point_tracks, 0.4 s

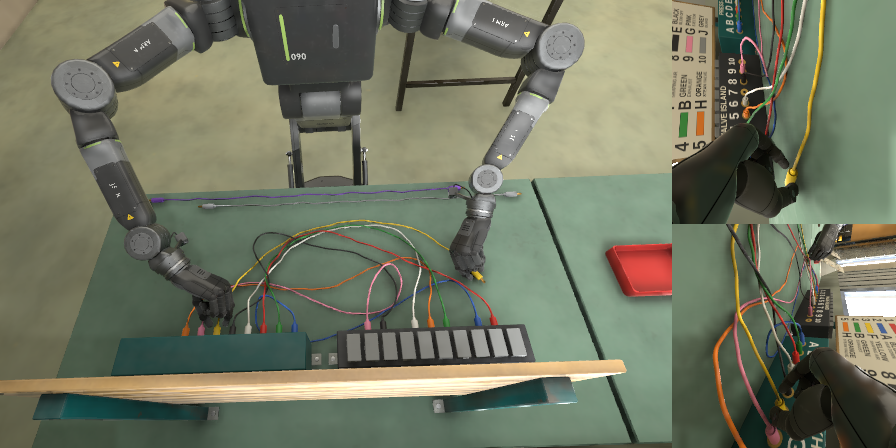R -261 213 750, 7 97 24, 100 -7 -1, 9, tips 15 30 124, 15 64 126, 7 43 74, -10 41 66, -22 39 59. L 340 116 839, 43 85 29, 82 -51 28, 10, tips 15 -29 124, 15 -65 125, 7 -43 70, -10 -41 62, -21 -39 57. Base. Camera 809, -3 -50 -87
0: (207.5, 268.7, 0.722)
1: (209.6, 320.4, 0.750)
2: (222.7, 319.5, 0.750)
3: (0.015, 0.030, 0.124)
4: (0.015, 0.064, 0.126)
5: (0.007, 0.043, 0.074)
6: (-0.010, 0.041, 0.066)
7: (-0.022, 0.039, 0.059)
10: (457.6, 228.7, 0.804)
11: (477.7, 267.0, 0.843)
12: (469.2, 273.5, 0.835)
13: (0.015, -0.029, 0.124)
14: (0.015, -0.065, 0.125)
15: (0.007, -0.043, 0.070)
16: (-0.010, -0.041, 0.062)
17: (-0.021, -0.039, 0.057)
base: (0.000, 0.000, 0.000)

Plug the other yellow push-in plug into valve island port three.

0: (207.5, 268.6, 0.722)
1: (209.6, 320.4, 0.750)
2: (222.7, 319.5, 0.750)
3: (0.015, 0.029, 0.124)
5: (0.006, 0.043, 0.074)
7: (-0.021, 0.039, 0.060)
10: (457.0, 227.3, 0.792)
11: (478.2, 265.3, 0.832)
12: (471.0, 271.7, 0.824)
13: (0.016, -0.032, 0.124)
14: (0.016, -0.061, 0.124)
15: (0.006, -0.044, 0.073)
16: (-0.010, -0.040, 0.066)
17: (-0.022, -0.039, 0.059)
